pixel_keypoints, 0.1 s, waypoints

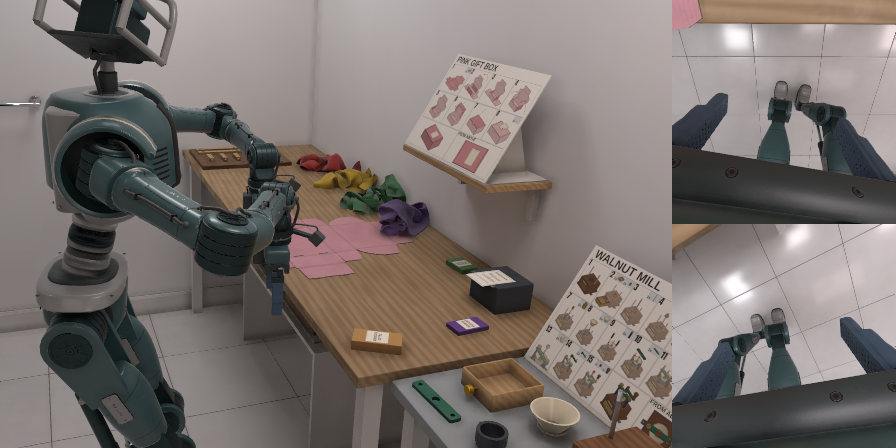R -127 146 1423, -5 94 35, 18 35 -92, 110. L -190 33 1745, -7 94 32, 16 33 -93, 110. Base. Camera 1586, 6 -94 -34

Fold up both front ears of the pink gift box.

R439523501435584501441626500 L425450500425532500422505500 B511552518
